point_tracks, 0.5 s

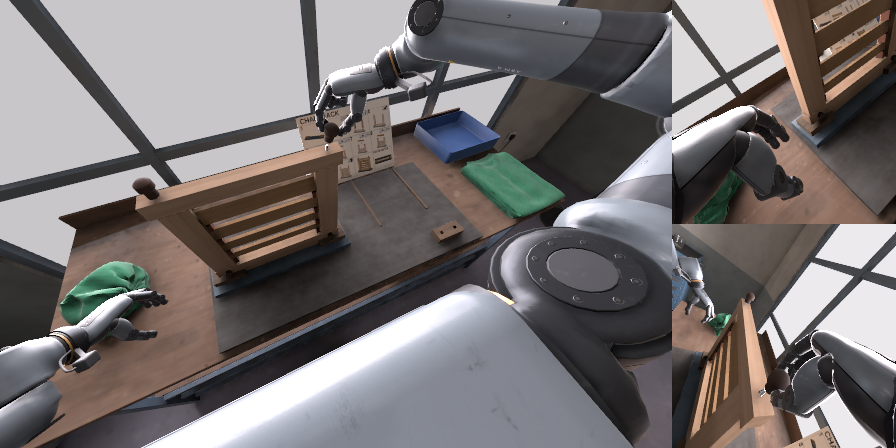R -8 -212 489, -33 52 79, -94 -27 -21, 20, tips 16 26 123, 25 67 125, 6 59 124, -14 43 56. L -437 224 539, 24 48 84, 17 83 -53, 56, tips 17 -10 124, 27 -82 125, 6 -83 125, -16 -83 121. Base. Head -24 55. Camera 742, 0 -57 -82
0: (352.5, 67.2, 0.394)
1: (339.8, 129.1, 0.494)
2: (322.4, 122.4, 0.485)
3: (0.016, 0.026, 0.123)
4: (0.025, 0.067, 0.125)
5: (0.006, 0.059, 0.124)
6: (-0.014, 0.043, 0.056)
10: (96.8, 307.9, 0.438)
11: (149.3, 333.2, 0.519)
12: (157.3, 300.2, 0.559)
13: (0.017, -0.010, 0.124)
14: (0.027, -0.082, 0.125)
15: (0.006, -0.083, 0.125)
16: (-0.016, -0.083, 0.121)
base: (0.000, 0.000, 0.000)
head: (-0.418, 0.960)

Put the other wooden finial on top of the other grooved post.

0: (348.0, 74.3, 0.410)
1: (335.0, 133.7, 0.504)
2: (324.1, 130.1, 0.499)
3: (0.019, 0.046, 0.118)
4: (0.024, 0.054, 0.121)
5: (0.006, 0.053, 0.121)
6: (-0.013, 0.042, 0.056)
10: (96.7, 307.8, 0.438)
11: (149.2, 333.2, 0.520)
12: (157.3, 300.1, 0.559)
13: (0.017, -0.011, 0.124)
16: (-0.016, -0.082, 0.121)
